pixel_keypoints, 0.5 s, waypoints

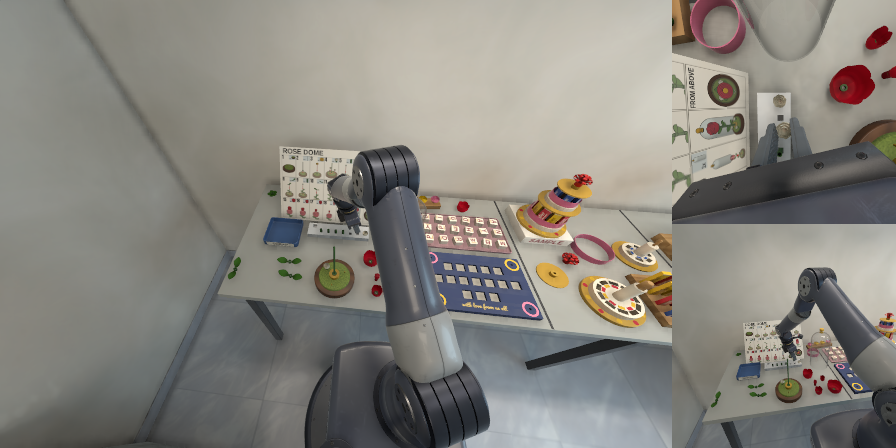R 78 13 899, 29 57 77, 18 76 -62, 20. Base. Head 6 50. Camera 779, 0 -64 -77

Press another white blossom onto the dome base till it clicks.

R481484312491509337494518344 B500500500
